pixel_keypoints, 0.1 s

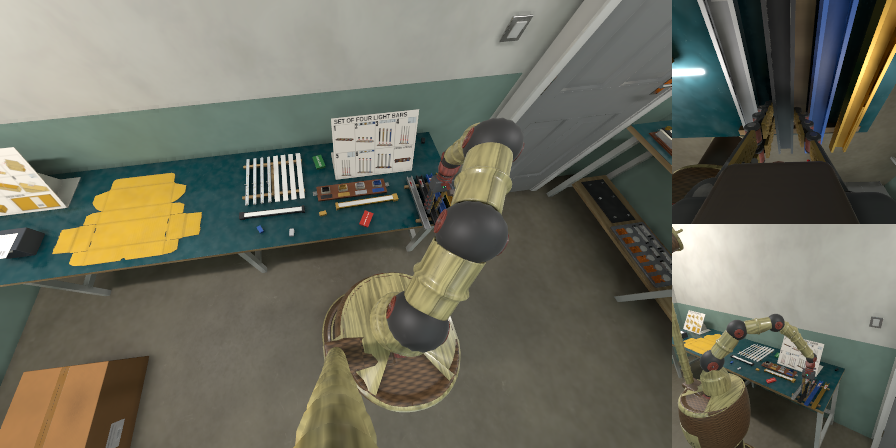R 470 -83 1094, 3 64 76, 99 -13 7, 30. Base. Head -9 64. Camera 1726, 0 -43 -90

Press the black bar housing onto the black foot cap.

R602445500591474500598472500 B500500500
